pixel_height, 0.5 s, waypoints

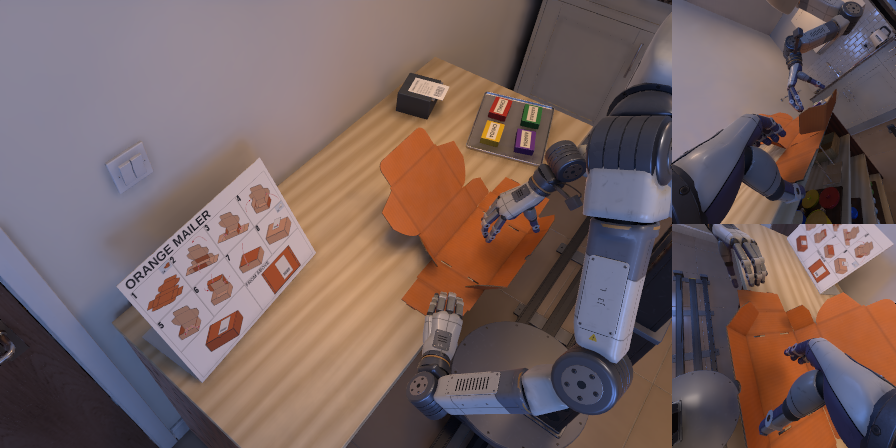R 432 1012 772, 15 99 -8, -98 14 -11, 96, tips 15 -13 123, 21 106 124, 4 106 125, -12 107 122, -29 104 102. L 260 1064 563, 22 69 69, -21 72 -66, 79, tips 15 0 124, 21 -94 125, 4 -93 125, -12 -94 122, -28 -94 107. Base. Camera 1103, 0 78 62, 100 0 0

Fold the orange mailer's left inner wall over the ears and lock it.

R516240091489541494500t500501500i500500500m500500500r500500500l500499500 L449318040500500500501t500500500i500500500m500500500r500500500l500499500 B500500500
